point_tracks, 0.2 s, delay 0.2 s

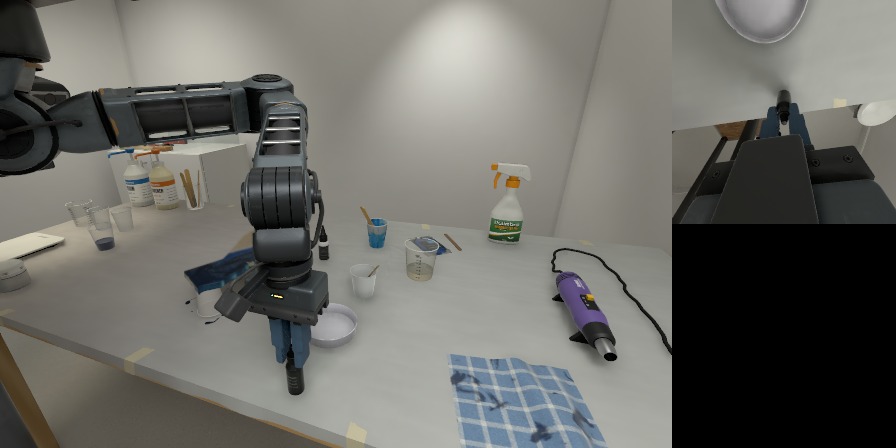R -60 179 441, 2 93 36, 94 10 -32, 17. Camera 397, -3 -93 -37
0: (285.4, 275.8, 0.399)
1: (280.1, 347.9, 0.447)
2: (304.0, 354.0, 0.435)

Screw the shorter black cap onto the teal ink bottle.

0: (285.8, 279.0, 0.400)
1: (291.0, 348.6, 0.451)
2: (295.0, 358.3, 0.434)
